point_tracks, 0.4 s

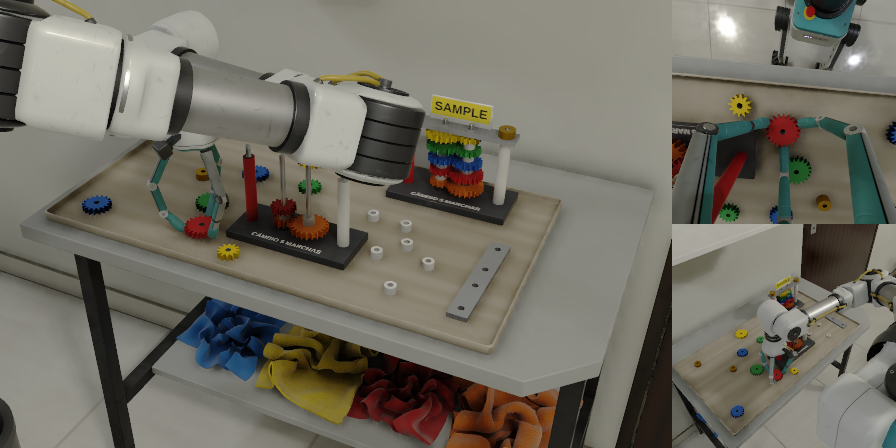R -208 -1 1294, 0 83 55, -64 -43 64, 46, tips 0 -31 199, 25 15 199, -25 15 199. Base. Camera 739, 0 -83 -55
0: (193.0, 153.9, 1.228)
1: (211.8, 231.5, 1.273)
2: (188.7, 213.3, 1.315)
3: (0.000, -0.031, 0.199)
4: (0.025, 0.015, 0.199)
5: (-0.025, 0.015, 0.199)
base: (0.000, 0.000, 0.000)

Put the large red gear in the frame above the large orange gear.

0: (200.3, 104.3, 1.175)
1: (219.4, 183.9, 1.227)
2: (195.1, 172.7, 1.254)
3: (0.000, -0.020, 0.196)
4: (0.017, 0.006, 0.196)
5: (-0.016, 0.005, 0.196)
